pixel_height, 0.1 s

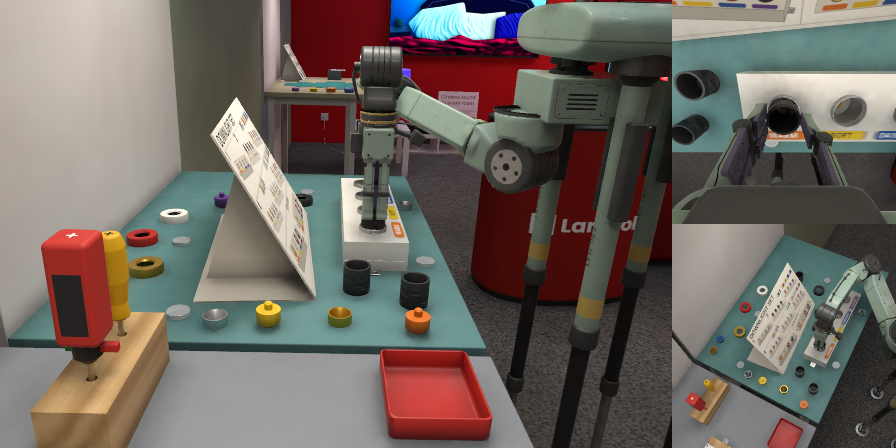R 78 309 965, 0 100 0, 0 0 100, 43. Base. Camera 413, 1 34 94, 100 -3 0

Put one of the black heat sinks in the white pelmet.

R372211090500500500494 B500500500
